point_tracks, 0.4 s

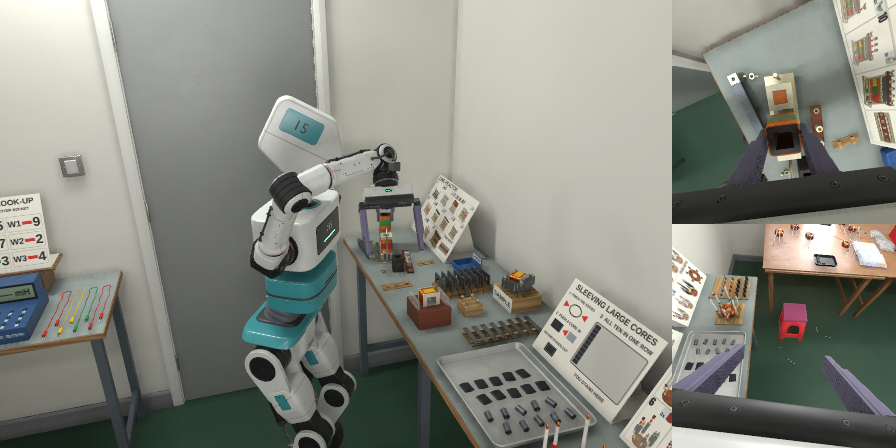R 153 62 1381, 10 95 -30, -99 8 -7, 128. L 218 -26 2356, 4 92 38, 100 -4 -3, 49. Base. Camera 1060, -5 -92 -38
0: (388.1, 203.6, 1.417)
1: (421.9, 244.6, 1.386)
2: (365.7, 249.3, 1.375)
10: (383.9, 191.6, 2.310)
11: (391.9, 216.9, 2.355)
12: (376.4, 217.4, 2.357)
base: (0.000, 0.000, 0.000)

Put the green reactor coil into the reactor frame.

0: (388.0, 203.8, 1.416)
1: (421.7, 244.8, 1.385)
2: (365.6, 249.5, 1.375)
10: (383.9, 192.4, 2.311)
11: (390.8, 217.7, 2.355)
12: (377.5, 218.2, 2.357)
